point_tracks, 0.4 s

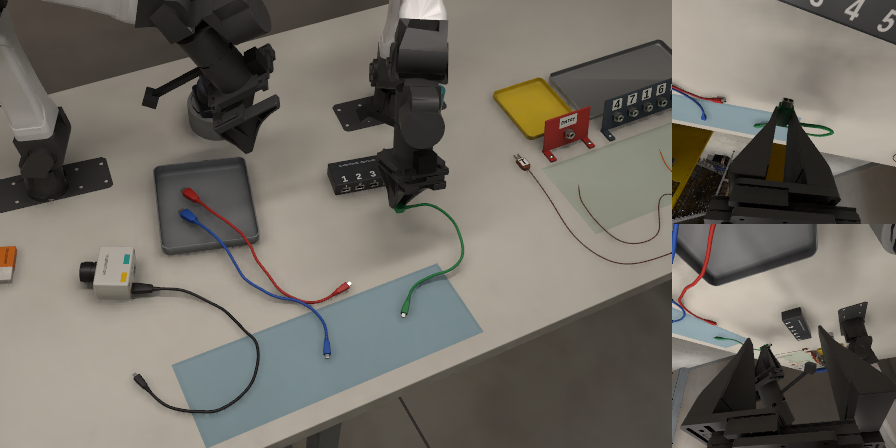R -137 -142 1279, 48 52 71, -11 -76 64, 75. L 94 -37 1310, -1 88 47, 93 -16 32, 14. Camera 1063, 6 -62 -78
0: (195.9, 76.8, 1.194)
1: (244.5, 150.8, 1.249)
2: (242.1, 107.0, 1.309)
10: (399.6, 125.6, 1.253)
11: (406.1, 197.0, 1.315)
12: (385.7, 200.4, 1.304)

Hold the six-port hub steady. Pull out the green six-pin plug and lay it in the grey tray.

0: (139.0, 62.9, 1.163)
1: (185.5, 143.6, 1.214)
2: (190.8, 99.8, 1.276)
10: (344.2, 113.5, 1.243)
11: (346.7, 182.9, 1.313)
12: (332.5, 185.8, 1.304)
